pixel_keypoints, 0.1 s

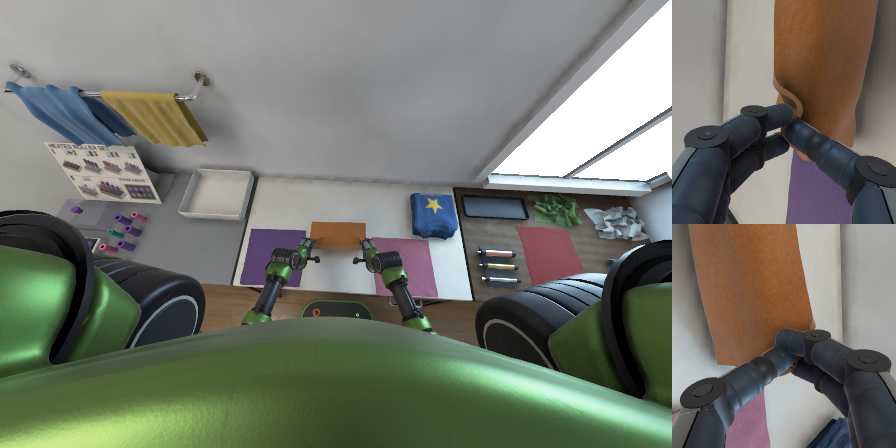R 120 89 973, -23 -46 86, 2 -88 -47, 0, tips 0 -1 143, 12 3 144, -12 10 147. L -109 82 977, 29 -44 85, -3 89 46, 0, tips 0 9 144, 12 -2 146, -12 -2 146. Base. Head 3 66. Camera 1825, 0 -41 -91

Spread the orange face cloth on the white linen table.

R536568512526543509527538509t500520487i500487493m500480490 L463564512474540509474535509t500477487i500519489m500517491 B500500500
